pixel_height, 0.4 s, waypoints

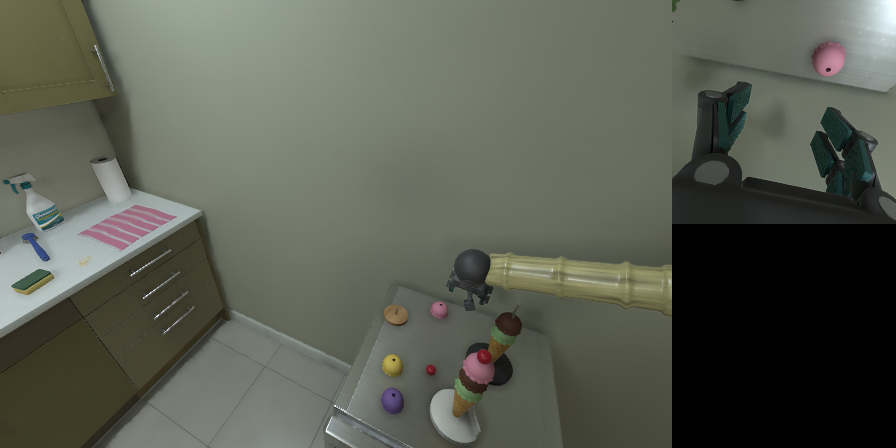R 406 667 627, 33 82 46, -81 1 58, 78. Base. Camera 851, 0 56 83, 100 0 0

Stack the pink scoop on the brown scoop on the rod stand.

R437300083508534493500 B500500500
